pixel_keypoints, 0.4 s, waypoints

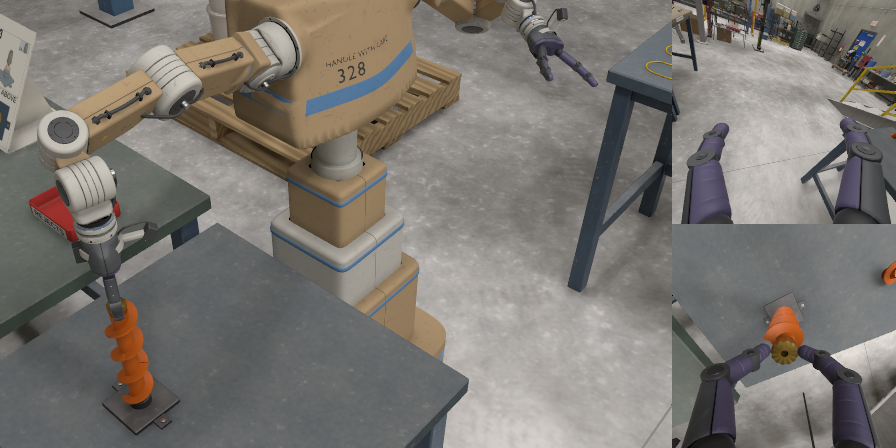R -352 126 1280, 1 77 64, 35 59 -73, 31, tips 0 -24 146, 0 24 146. L 511 -316 1742, 37 78 -50, -82 2 -58, 126, tips 0 75 146, 0 -74 147. Base. Camera 1162, -1 -77 -63

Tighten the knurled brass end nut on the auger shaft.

R266531499284606495277627505t500515495i500478492 L705227500710278500753286500 B500500500
